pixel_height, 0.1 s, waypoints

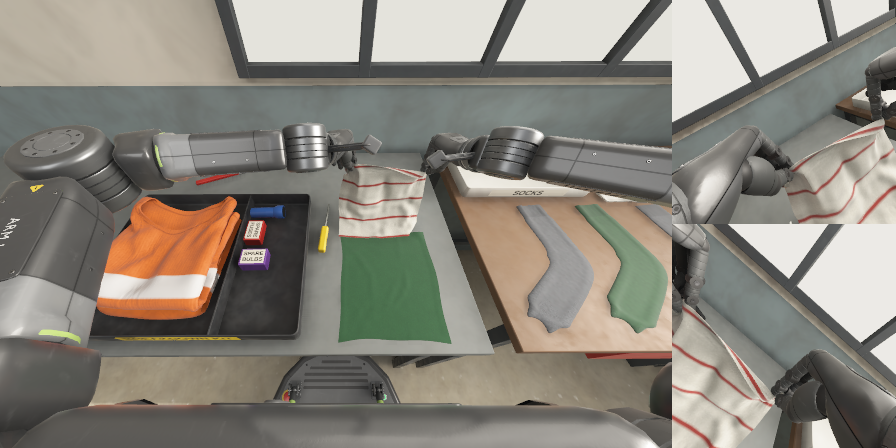R 236 374 456, -4 96 29, -13 -30 95, 0, tips 15 42 124, 26 50 126, 5 42 122, -10 43 56, -22 42 51. L 37 363 457, 29 93 24, -14 29 -95, 0, tips 15 -43 124, 22 -51 126, 4 -47 125, -13 -47 122, -27 -49 109. Base. Head 0 50. Camera 560, 0 80 60, 100 0 0

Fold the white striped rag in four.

R425165181499500500501t505532483i492481491m499489493r500500500l501499501 L349161191t508456471i495528485m502512493r500500500l500499500 B500499500 E503499
